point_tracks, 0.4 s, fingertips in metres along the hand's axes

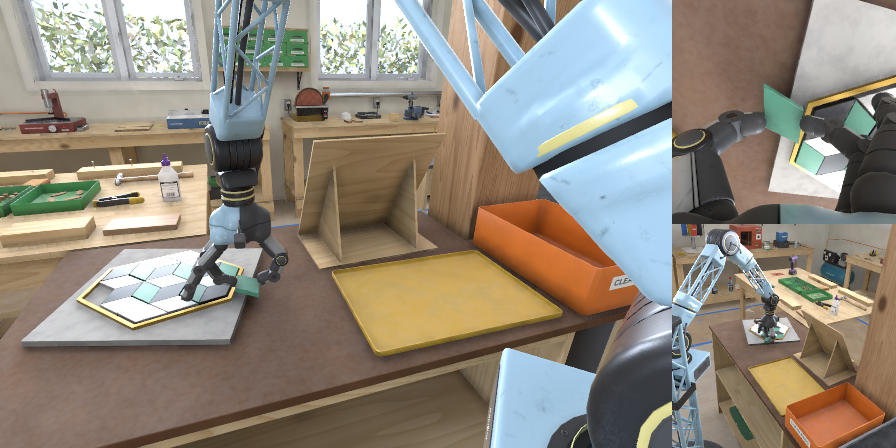R -182 120 740, -1 92 39, -99 6 -16, 38, tips 0 -33 158, 30 110 168, 0 29 160, -30 111 168. Base. Camera 1329, 1 -92 -39
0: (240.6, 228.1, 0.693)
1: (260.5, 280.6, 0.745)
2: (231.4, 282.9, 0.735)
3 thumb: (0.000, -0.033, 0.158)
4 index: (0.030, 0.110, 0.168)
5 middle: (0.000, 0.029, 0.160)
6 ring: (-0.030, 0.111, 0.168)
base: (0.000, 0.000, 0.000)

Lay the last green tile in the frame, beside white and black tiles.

0: (180.9, 228.3, 0.690)
1: (201.0, 281.5, 0.739)
2: (178.9, 282.6, 0.735)
3 thumb: (0.000, -0.030, 0.158)
4 index: (0.030, 0.110, 0.167)
5 middle: (0.000, 0.026, 0.159)
